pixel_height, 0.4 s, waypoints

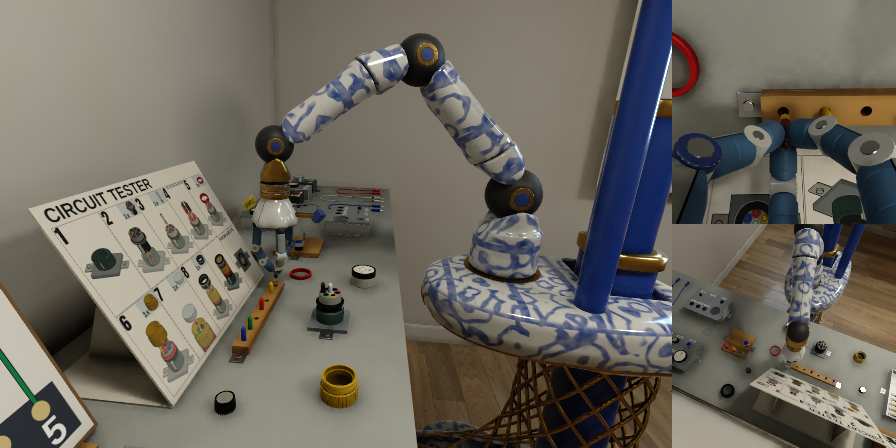R -118 327 758, -1 100 0, -60 -1 -80, 3, tips 0 -8 146, 9 5 146, -8 4 146. Base. Camera 390, 1 29 96, 100 -3 0

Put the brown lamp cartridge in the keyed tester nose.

R289244120500515500497t500509495i488493492m512494493
